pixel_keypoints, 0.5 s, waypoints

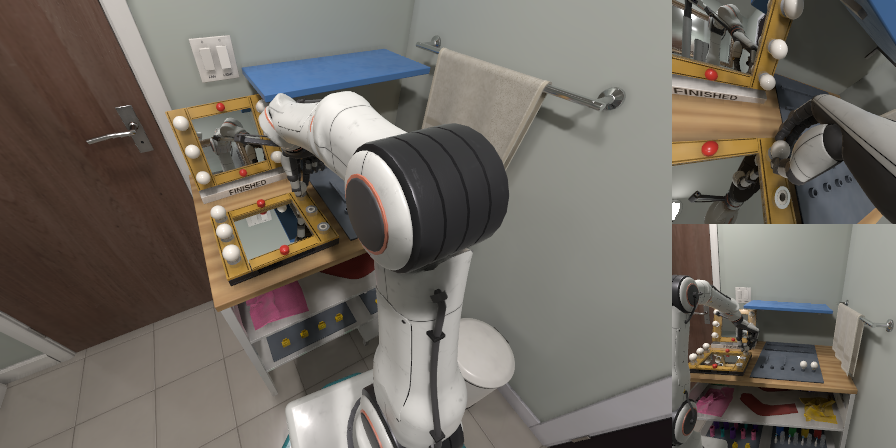R -109 -116 825, -1 72 70, 12 -69 71, 29, tips 21 41 176, 34 92 178, 9 91 177, -14 60 80, -31 59 73. Base. Head -20 45. Camera 584, 0 -71 -71

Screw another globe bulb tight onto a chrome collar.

R460387501458444514469437489t502522493i498492497m499491496r500500500l501500500 B500500500 E500500
